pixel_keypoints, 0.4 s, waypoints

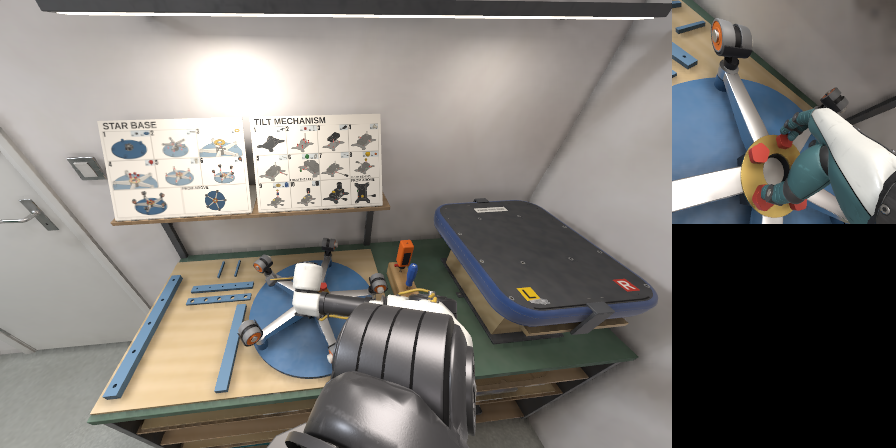R -101 228 827, 0 79 62, -10 -62 78, 75, tips 16 1 124, 24 92 126, 7 90 125, -10 40 66, -21 39 59. Base. Head -65 38. Camera 813, 0 -79 -61

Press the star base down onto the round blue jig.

R468562498471616492470580503t499500500i500500500m501503501l500500500 B500500500
